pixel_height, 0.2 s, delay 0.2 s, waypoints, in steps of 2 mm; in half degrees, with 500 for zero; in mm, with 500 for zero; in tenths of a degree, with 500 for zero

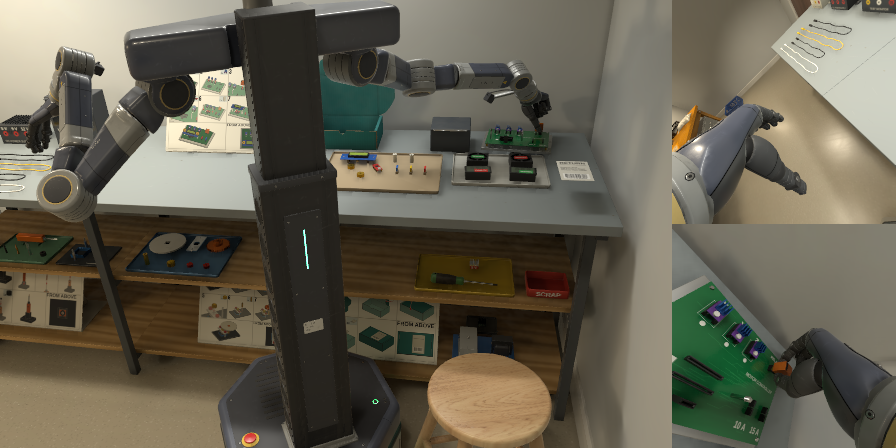R 589 698 1753, 41 91 -13, 32 -1 95, 2, tips 15 35 124, 18 60 125, 7 45 63, -10 43 56, -22 41 51. L -693 517 1344, -1 100 0, 96 1 -28, 96, tips 15 12 123, 21 -106 124, 4 -106 125, -13 -107 122, -28 -104 102. Base. Camera 1545, -3 50 87, 100 6 0

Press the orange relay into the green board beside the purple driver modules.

R537130417500500500498t507519492i501480492m500499500r500500500l501499501 L062146513500500500500 B500500500
